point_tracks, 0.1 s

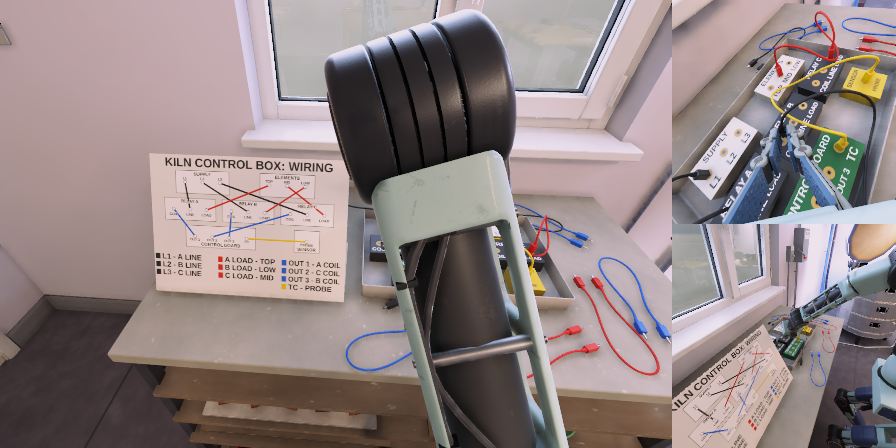R 244 30 766, 53 33 78, 60 50 -62, 11. Base. Camera 588, 0 -77 -63
0: (423.4, 218.4, 0.672)
1: (434.7, 232.4, 0.775)
2: (445.3, 239.4, 0.756)
base: (0.000, 0.000, 0.000)

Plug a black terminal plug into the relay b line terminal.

0: (433.2, 219.1, 0.672)
1: (445.0, 234.2, 0.772)
2: (452.0, 238.8, 0.760)
